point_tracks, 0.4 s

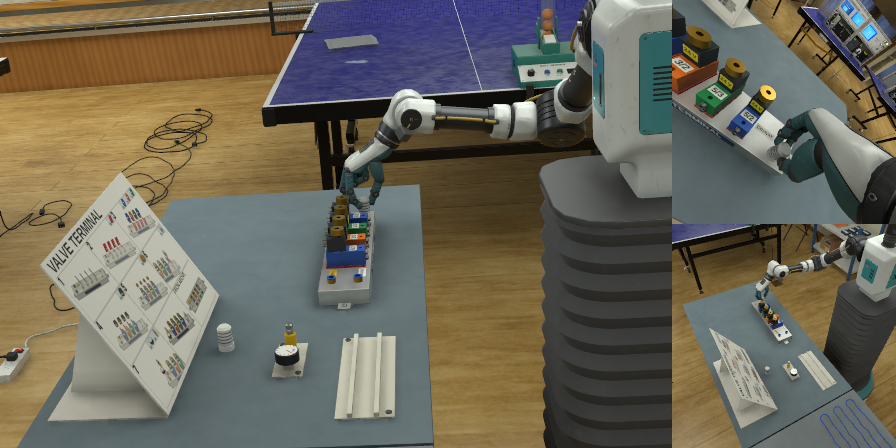R 62 -49 2112, 7 93 36, -100 8 1, 14, tips 8 33 123, 26 60 125, 5 64 125, -10 43 56, -22 42 51. Base. Camera 795, -9 -93 -36
0: (360.1, 147.2, 2.070)
1: (371.5, 199.8, 2.112)
2: (356.0, 201.0, 2.112)
3: (0.008, 0.033, 0.123)
4: (0.026, 0.060, 0.125)
5: (0.005, 0.064, 0.125)
6: (-0.010, 0.043, 0.056)
7: (-0.022, 0.042, 0.051)
base: (0.000, 0.000, 0.000)

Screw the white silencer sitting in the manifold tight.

0: (359.8, 146.5, 2.071)
1: (367.9, 199.4, 2.113)
2: (358.7, 199.8, 2.115)
3: (0.020, 0.051, 0.117)
4: (0.023, 0.052, 0.122)
5: (0.005, 0.054, 0.121)
7: (-0.021, 0.042, 0.051)
